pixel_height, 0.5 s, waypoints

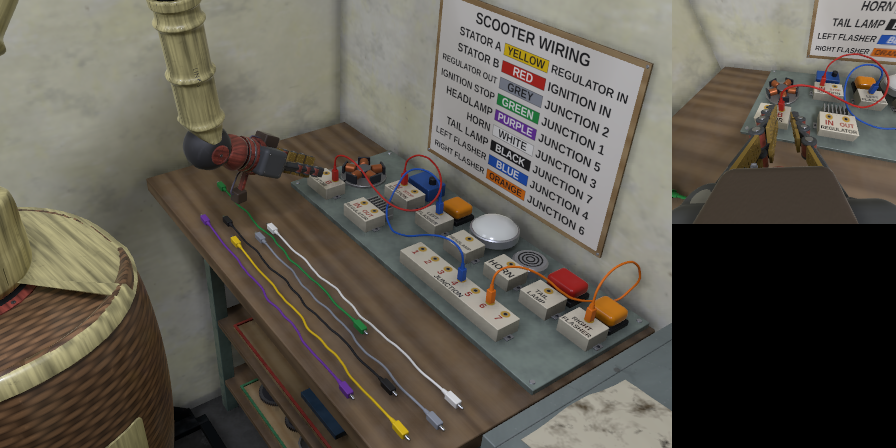R -51 704 1236, 61 50 61, 72 -3 -69, 21. Base. Camera 806, 0 56 83, 100 0 0

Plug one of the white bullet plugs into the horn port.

R318180145456452518500 B500500500
